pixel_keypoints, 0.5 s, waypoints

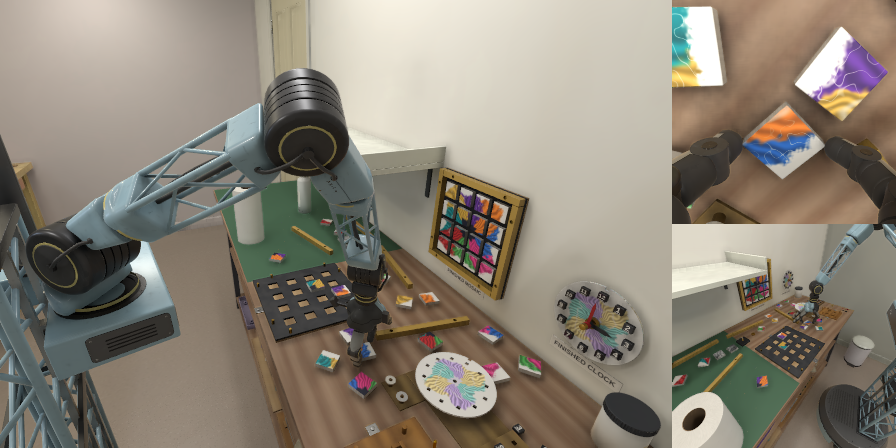R 81 353 997, 2 89 46, 45 -42 79, 72, tips 0 -48 176, 30 122 159, 0 47 178, -30 122 160. Base. Camera 1734, 1 -91 -42

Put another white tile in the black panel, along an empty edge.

R524608501516669510530646492t500505499i500492506m500493499r500488509
